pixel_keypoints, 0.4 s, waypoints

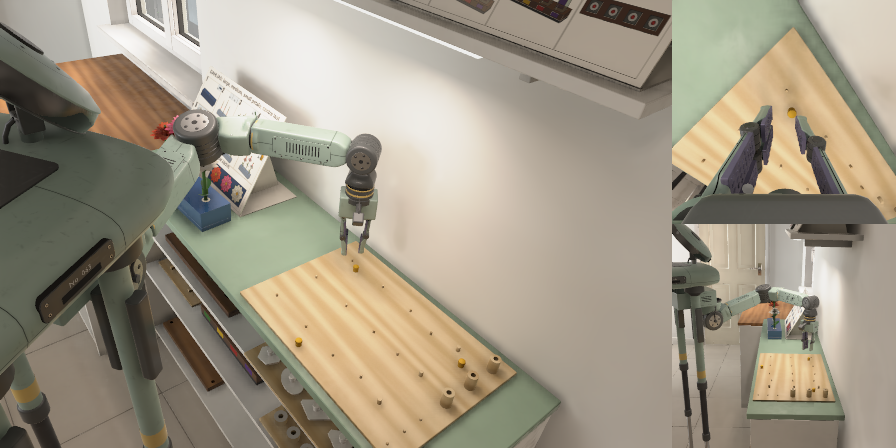R 41 49 1282, -7 81 59, 100 9 1, 28. Base. Camera 878, 7 -80 -59

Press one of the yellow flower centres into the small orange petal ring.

R526485509511545508531548508 B500500500
